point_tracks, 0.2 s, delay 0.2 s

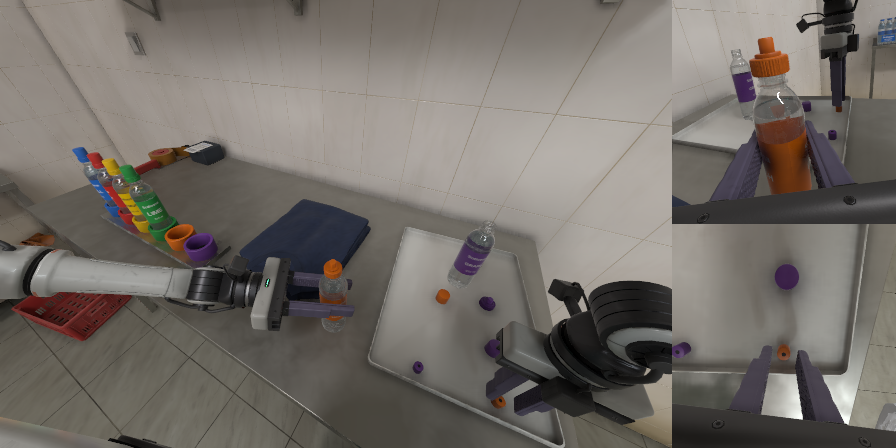R 286 290 375, -1 77 64, 87 33 -38, 30. L 20 144 442, 99 12 12, 1 64 -77, 47. Base. Head 14 40. Camera 505, 0 -76 -64
0: (550.2, 372.2, 0.298)
1: (488.6, 387.3, 0.385)
2: (523.3, 405.9, 0.366)
10: (283.7, 290.8, 0.427)
11: (346.3, 312.0, 0.416)
12: (344.6, 281.6, 0.467)
base: (0.000, 0.000, 0.000)
head: (0.240, 0.700)

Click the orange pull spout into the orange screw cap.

0: (543.0, 374.9, 0.308)
1: (484.6, 388.8, 0.395)
2: (518.2, 407.1, 0.376)
10: (283.7, 290.9, 0.427)
11: (346.2, 311.1, 0.417)
12: (344.6, 282.3, 0.466)
head: (0.242, 0.700)
